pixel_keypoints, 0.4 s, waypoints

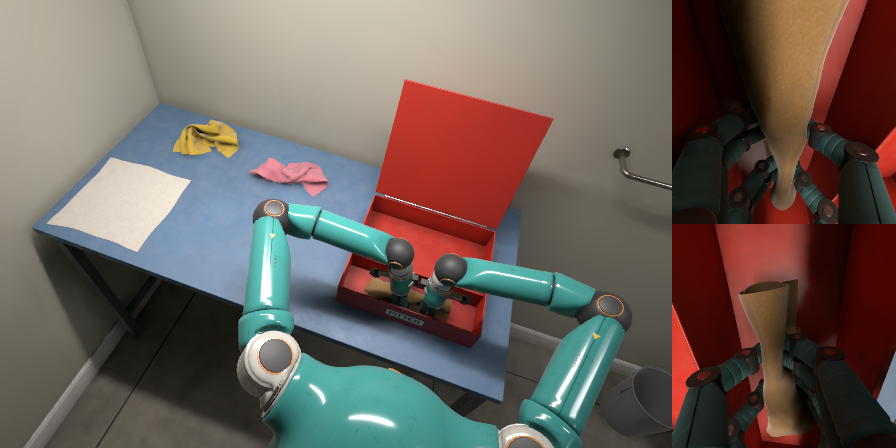R 248 220 1132, -4 50 86, -34 81 -48, 2, tips 0 -22 144, 12 -5 144, -12 -1 146. L 189 200 1152, 19 56 80, 33 -81 49, 31, tips 0 23 146, 12 -25 146, -12 -25 147. Base. Camera 1053, 7 -60 -79

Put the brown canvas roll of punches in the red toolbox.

R599597505589618502589625506t500506498i500495497m500491495 L564575498569589501564621495t500510499i500492501m500500500 B500500500
